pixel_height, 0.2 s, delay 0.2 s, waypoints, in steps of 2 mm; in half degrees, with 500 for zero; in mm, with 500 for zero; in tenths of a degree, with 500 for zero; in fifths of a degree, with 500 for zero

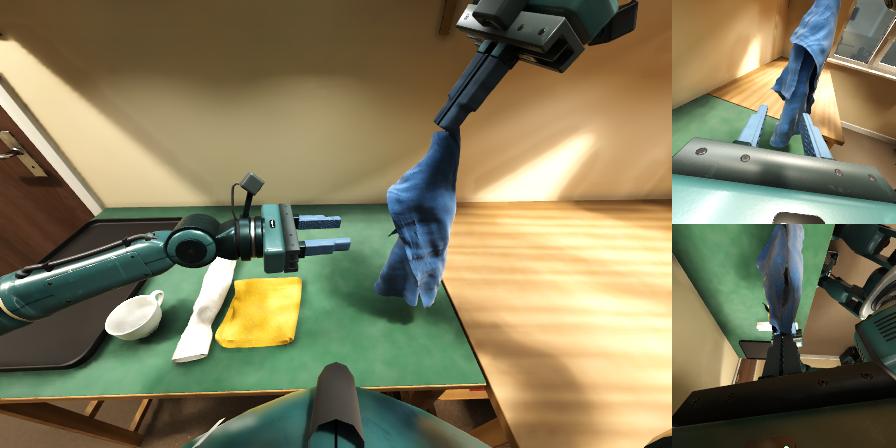R 133 79 287, -43 90 -1, 27 13 -95, 2. L 3 261 288, 95 17 26, 26 2 -96, 45. Base. Head 0 40. Camera 1310, 0 64 77, 100 0 0

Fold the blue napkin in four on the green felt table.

R449117616500499500501 L347234525502500500500 B500500500 E500502
